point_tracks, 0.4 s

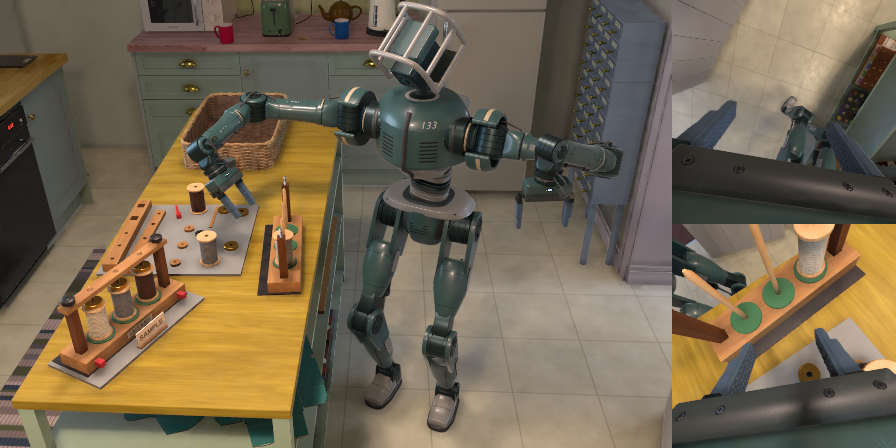R -269 -48 2088, 58 80 19, -42 49 -77, 72. L 528 -5 1834, 3 86 51, -100 4 0, 110. Base. Camera 1179, -3 -85 -52
0: (218.2, 173.3, 2.066)
1: (251.1, 199.3, 2.124)
2: (234.8, 214.0, 2.053)
10: (546.1, 179.6, 1.772)
11: (515.4, 222.1, 1.834)
12: (566.0, 220.2, 1.833)
base: (0.000, 0.000, 0.000)

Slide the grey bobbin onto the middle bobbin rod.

0: (206.0, 171.7, 2.052)
1: (236.9, 203.0, 2.094)
2: (212.5, 215.4, 2.037)
10: (546.2, 179.7, 1.772)
11: (515.4, 222.2, 1.834)
12: (566.0, 220.3, 1.833)
